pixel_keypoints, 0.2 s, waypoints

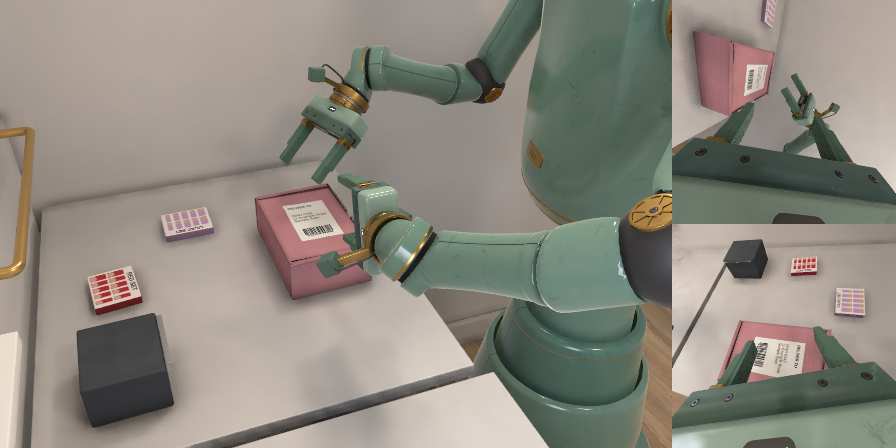R -57 -101 1097, -58 81 -4, -66 -44 61, 79. L 20 -21 917, -36 -29 89, -9 -94 -34, 80. Base. Camera 712, 0 -82 -57

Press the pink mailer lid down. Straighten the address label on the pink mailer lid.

R496297513474394513440365512 L550509483513421485518519486 B500500500
